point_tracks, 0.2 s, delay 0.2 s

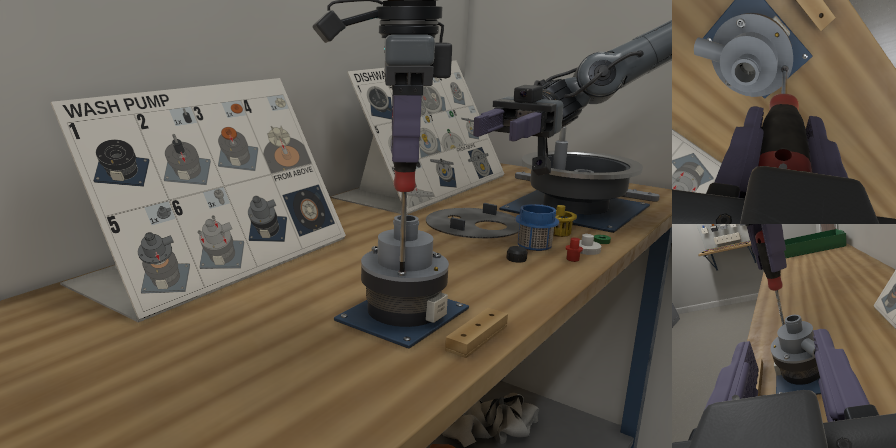R 235 -139 944, -64 29 -71, -77 -20 61, 46. L 78 -87 737, 0 95 30, -6 30 -95, 33. Base. Camera 374, 0 -95 -31
0: (532.2, 112.9, 1.030)
1: (518.4, 129.3, 0.924)
2: (476.6, 124.4, 0.964)
10: (407.4, 36.0, 0.701)
11: (404.9, 151.0, 0.712)
12: (403.0, 142.1, 0.762)
base: (0.000, 0.000, 0.000)

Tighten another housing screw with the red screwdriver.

0: (532.5, 112.7, 1.030)
1: (518.7, 129.2, 0.924)
2: (476.9, 124.3, 0.964)
10: (407.2, 38.9, 0.702)
11: (396.7, 150.0, 0.733)
12: (410.5, 148.2, 0.743)
